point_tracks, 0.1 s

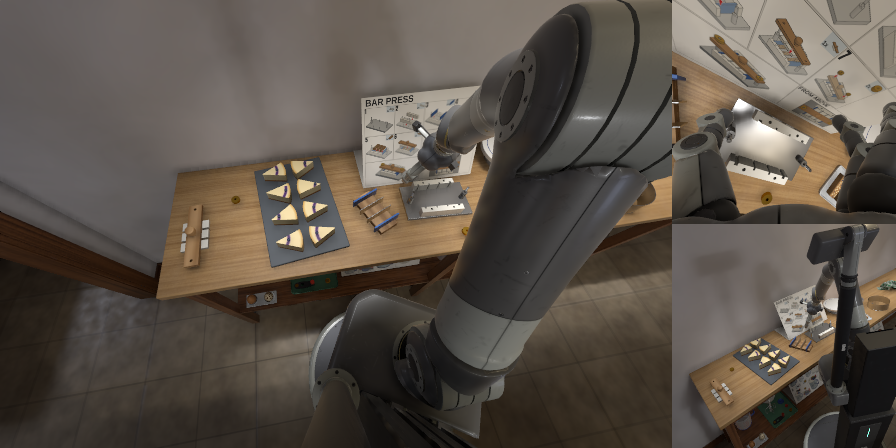R 294 -200 810, 9 1 100, 77 -63 -6, 138, tips 0 -82 176, 30 124 157, 0 79 178, -30 124 157. Base. Camera 755, 0 -47 -88
0: (436.9, 150.8, 0.690)
1: (406.1, 177.5, 0.815)
2: (444.5, 146.0, 0.805)
3: (0.000, -0.082, 0.176)
4: (0.030, 0.124, 0.157)
5: (0.000, 0.079, 0.178)
6: (-0.030, 0.124, 0.157)
base: (0.000, 0.000, 0.000)

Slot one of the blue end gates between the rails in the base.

0: (432.5, 151.9, 0.688)
1: (401.8, 174.1, 0.812)
2: (440.6, 151.9, 0.803)
3: (0.000, -0.074, 0.176)
4: (0.030, 0.125, 0.156)
5: (0.000, 0.068, 0.178)
